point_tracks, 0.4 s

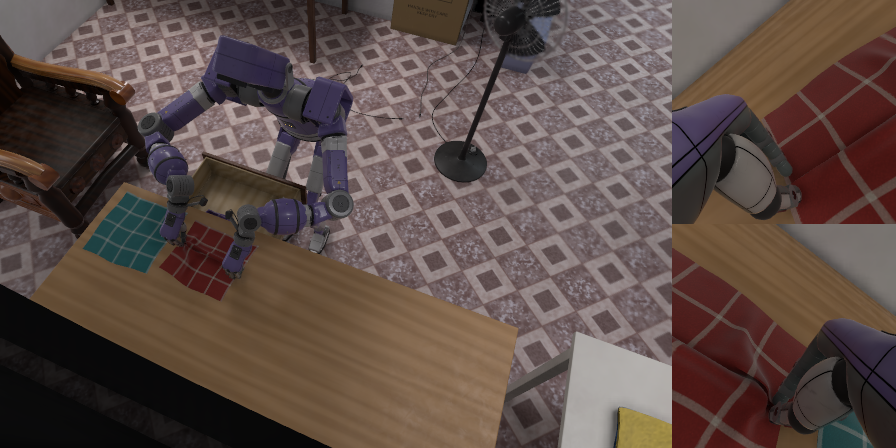R -534 64 1549, -1 52 85, -44 76 -47, 0, tips 14 38 125, 17 52 126, 6 45 62, -10 43 56. L -333 156 1499, -2 52 85, 46 -75 47, 3, tips 15 -33 124, 16 -60 126, 7 -44 74, -10 -40 66. Base. Camera 2184, 1 -52 -86
0: (170.3, 223.4, 1.447)
1: (182.5, 239.1, 1.554)
2: (179.1, 243.7, 1.544)
3: (0.014, 0.038, 0.125)
4: (0.017, 0.052, 0.126)
5: (0.006, 0.045, 0.062)
6: (-0.010, 0.043, 0.056)
10: (229.0, 253.1, 1.397)
11: (237.6, 266.9, 1.505)
12: (233.6, 272.5, 1.494)
13: (0.015, -0.033, 0.124)
14: (0.016, -0.060, 0.126)
15: (0.007, -0.044, 0.074)
16: (-0.010, -0.040, 0.066)
base: (0.000, 0.000, 0.000)

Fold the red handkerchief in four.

0: (170.5, 223.8, 1.448)
1: (185.1, 236.2, 1.562)
2: (176.8, 247.1, 1.539)
3: (0.015, 0.015, 0.124)
4: (0.015, 0.078, 0.125)
5: (0.006, 0.044, 0.073)
6: (-0.010, 0.041, 0.064)
10: (229.0, 253.5, 1.398)
11: (240.7, 262.8, 1.515)
12: (230.6, 277.2, 1.487)
13: (0.015, -0.007, 0.124)
14: (0.015, -0.090, 0.123)
